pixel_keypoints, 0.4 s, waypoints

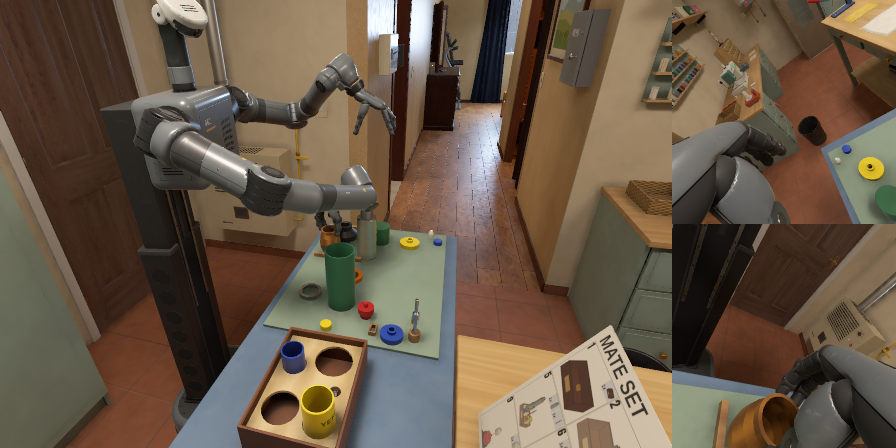R -22 15 1201, 3 88 48, -69 -33 64, 51, tips 17 12 124, 26 79 125, 6 79 125, -13 40 66. L 126 -310 1212, 4 89 46, -99 -2 12, 96, tips 17 13 122, 29 -106 123, 6 -107 125, -18 -107 121. Base. Camera 663, -4 -89 -46

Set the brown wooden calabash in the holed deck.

R491448493498503498487494489t502525496i499489498m500487497r500500497 L537304500 B500500500
